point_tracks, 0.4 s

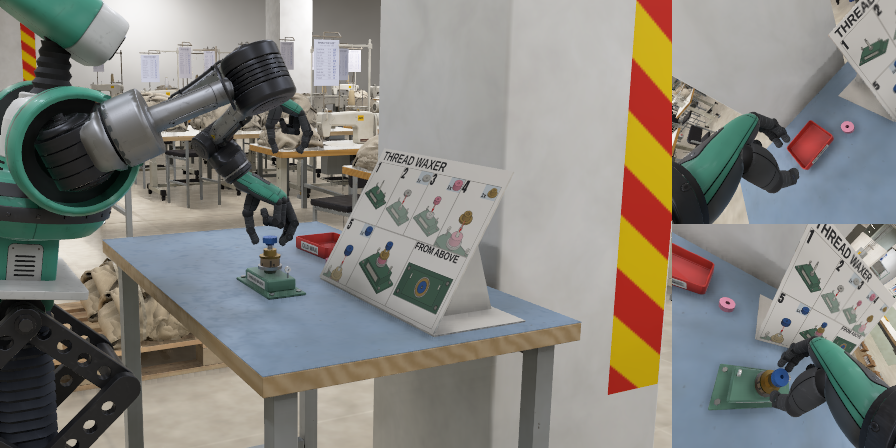R -132 27 1659, -1 98 19, 100 -1 6, 38, tips 15 21 124, 24 74 125, 6 74 126, -10 40 65, -22 40 59. L -110 -174 1922, -1 98 18, -98 3 -21, 42, tips 15 -18 124, 24 -75 125, 6 -75 125, -10 -40 66, -21 -39 60. Base. Camera 438, 1 -98 -19
0: (267.4, 176.1, 1.636)
1: (253.1, 236.8, 1.657)
2: (282.7, 236.6, 1.661)
3: (0.015, 0.021, 0.124)
4: (0.024, 0.074, 0.125)
5: (0.006, 0.074, 0.126)
6: (-0.010, 0.040, 0.065)
7: (-0.022, 0.040, 0.059)
10: (286.9, 93.0, 1.900)
11: (273.4, 146.5, 1.915)
12: (300.2, 146.2, 1.929)
13: (0.015, -0.018, 0.124)
14: (0.024, -0.075, 0.125)
15: (0.006, -0.075, 0.125)
16: (-0.010, -0.040, 0.066)
17: (-0.021, -0.039, 0.060)
base: (0.000, 0.000, 0.000)

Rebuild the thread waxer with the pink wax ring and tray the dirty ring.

0: (267.0, 175.6, 1.638)
1: (258.7, 233.9, 1.682)
2: (276.6, 238.6, 1.639)
6: (-0.010, 0.040, 0.066)
10: (287.0, 92.9, 1.900)
11: (273.4, 146.4, 1.915)
12: (300.3, 146.2, 1.928)
14: (0.024, -0.075, 0.126)
